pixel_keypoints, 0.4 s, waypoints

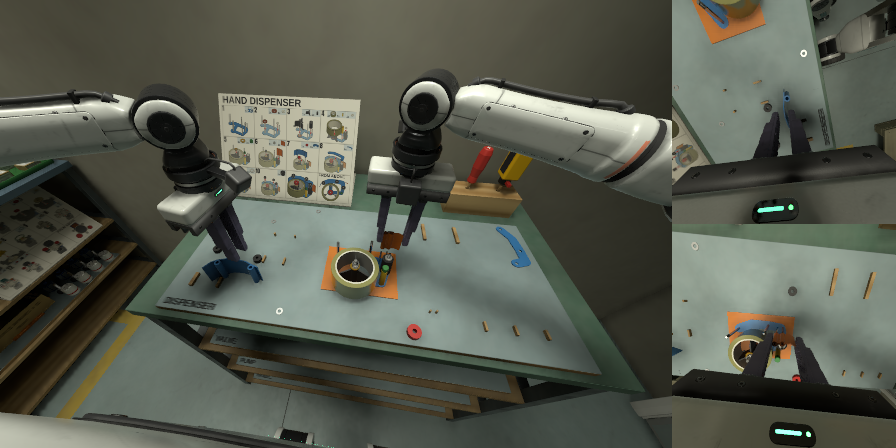R 119 26 468, 0 70 71, 98 14 -15, 41. L -202 53 455, 0 70 71, -29 68 -67, 17. Base. Head 8 45. Camera 465, 0 -70 -71

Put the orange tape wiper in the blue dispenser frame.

R567455520542519515567524518 L377470500 B500500500
